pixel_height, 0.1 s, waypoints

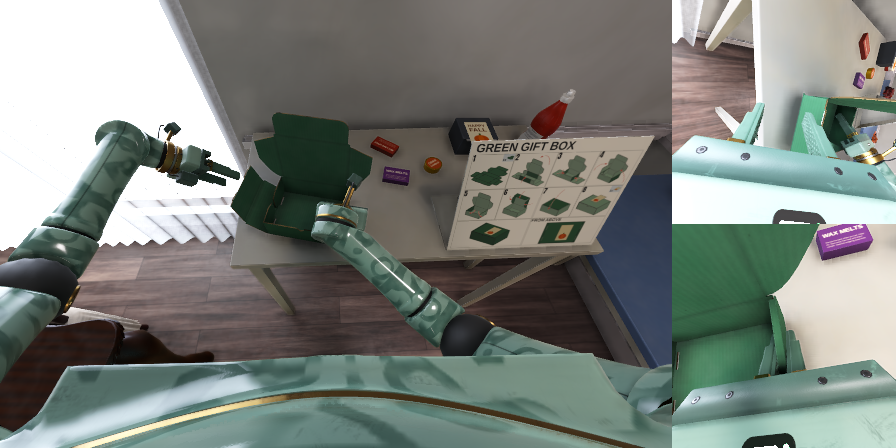R 26 559 368, 14 73 66, 98 -1 -19, 8. L -277 507 429, 61 76 23, 79 -59 -16, 54. Base. Camera 583, 0 87 50, 100 0 0

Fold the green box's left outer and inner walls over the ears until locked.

R345212004500499499499 L231180067499500493505 B500500500
